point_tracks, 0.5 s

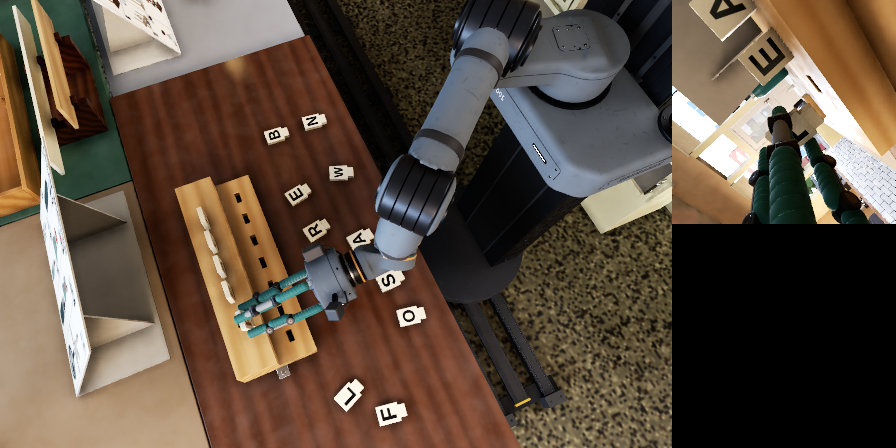R -160 172 853, -90 43 4, 16 25 96, 42. Base. Camera 1013, 1 -37 -93
0: (306.2, 289.2, 0.848)
1: (241.0, 316.3, 0.823)
2: (252.6, 318.2, 0.882)
base: (0.000, 0.000, 0.000)

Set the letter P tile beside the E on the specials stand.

0: (301.2, 293.5, 0.876)
1: (237.2, 315.5, 0.832)
2: (242.7, 320.8, 0.885)
